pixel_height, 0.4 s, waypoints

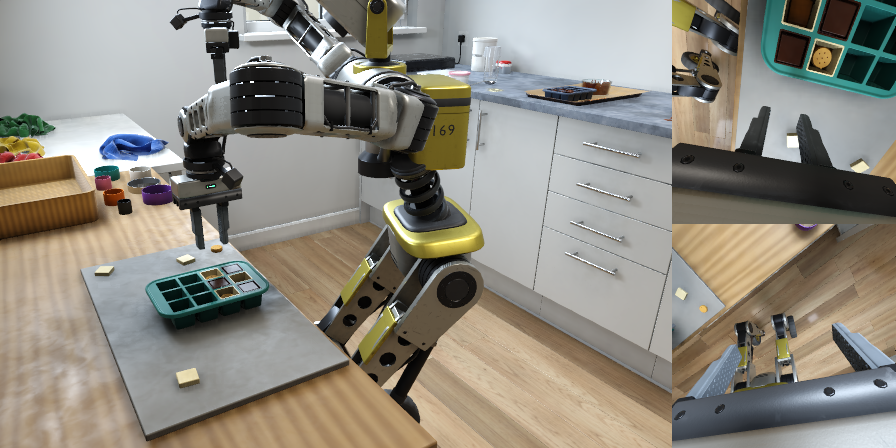R -255 183 1264, 0 100 0, -16 0 99, 110. L -226 406 920, 1 100 0, -86 0 -52, 33. Base. Camera 480, 0 38 93, 100 1 0

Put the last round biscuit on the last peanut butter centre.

R221084297 L214233052501500500500
